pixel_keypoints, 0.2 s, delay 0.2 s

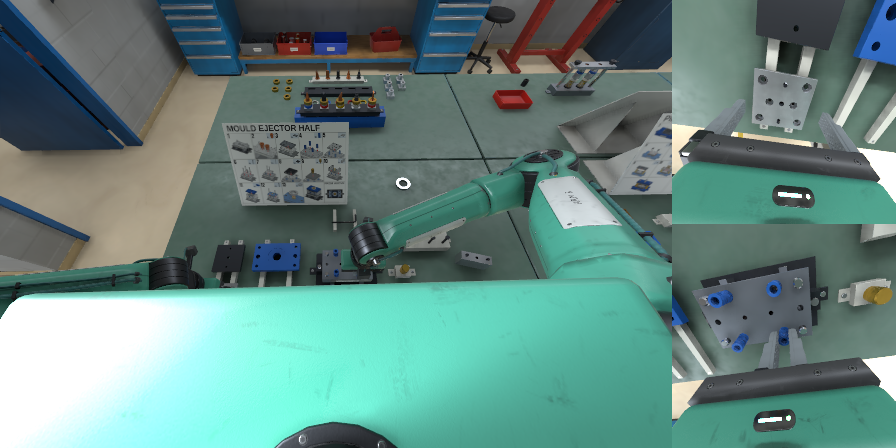R 69 142 669, 0 48 88, 100 -2 1, 15. L -360 217 668, 1 48 88, 100 -2 0, 110. Base. Head -2 61. Camera 751, 0 -48 -88

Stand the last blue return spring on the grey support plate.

R526548501517569501526569501 L361597551405609543361610543 B500500500
